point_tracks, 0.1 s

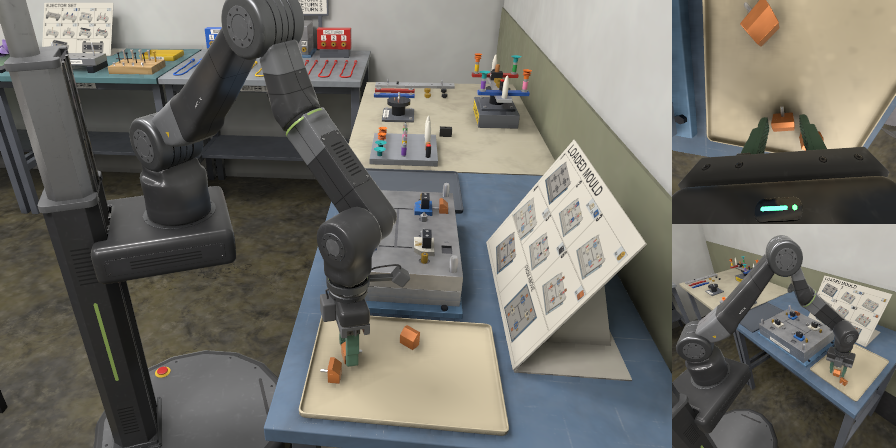R 22 216 964, 2 87 49, 20 48 -86, 44. Base. Camera 687, -2 -87 -49
0: (347.1, 291.4, 0.905)
1: (343.9, 335.4, 0.991)
2: (351.7, 360.0, 0.937)
base: (0.000, 0.000, 0.000)

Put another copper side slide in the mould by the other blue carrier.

0: (347.2, 291.4, 0.905)
1: (345.5, 340.0, 0.981)
2: (350.1, 354.9, 0.947)
